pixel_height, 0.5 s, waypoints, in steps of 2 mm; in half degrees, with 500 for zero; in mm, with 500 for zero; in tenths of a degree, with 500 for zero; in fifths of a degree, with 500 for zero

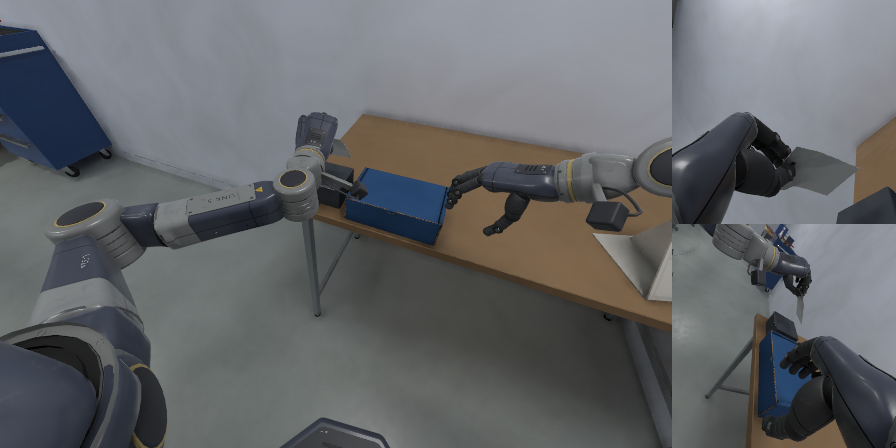R 246 328 345, -20 96 18, -71 -27 65, 64, tips 15 7 124, 21 86 126, 4 86 125, -13 87 122, -27 89 109. L -22 290 563, 0 54 84, -23 82 -52, 0, tips 15 -41 123, 21 -52 125, 4 -51 125, -13 -48 121, -28 -49 109. Base. Head 13 45. Camera 1309, 0 71 70, 100 0 0

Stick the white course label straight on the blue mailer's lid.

R470192477482516484499t500500500m500500500r500500500 L387149506503503506500t501488495i499507497m500504498r500500500l500500500 B500500500 E499500
